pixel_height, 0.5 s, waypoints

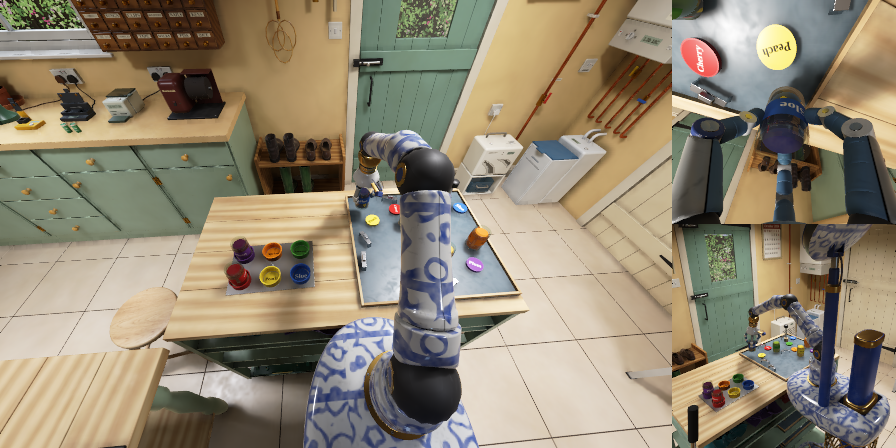R 105 628 681, -1 98 21, -99 -3 10, 50, tips 0 -33 147, 29 17 146, -28 17 146. Base. Head -4 50. Camera 742, 0 77 64, 100 0 0

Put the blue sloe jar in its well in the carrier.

R332221125499473500485t500517494i480488491m520486491 B500500500
